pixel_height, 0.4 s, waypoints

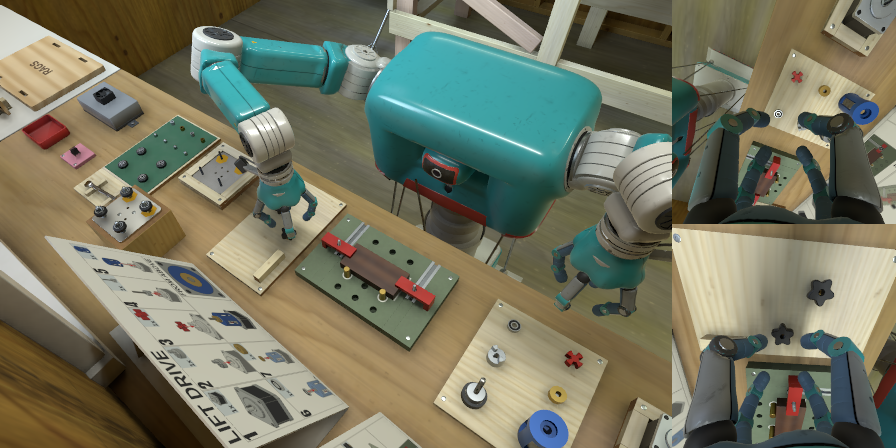R -139 662 520, 1 100 1, 98 -1 19, 51, tips 0 -32 122, 33 0 123, 0 32 123, -33 0 123. L 297 559 289, 0 100 0, 53 0 -85, 46, tips 0 29 123, 29 0 123, 0 -30 123, -29 0 123. Base. Camera 735, -6 79 60, 100 7 0

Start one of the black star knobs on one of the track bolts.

R285223053500499501500t500500500i501500500m500501500r499500500 L580291177500500500501t500500500i500500500m500500500r500500500 B500500500
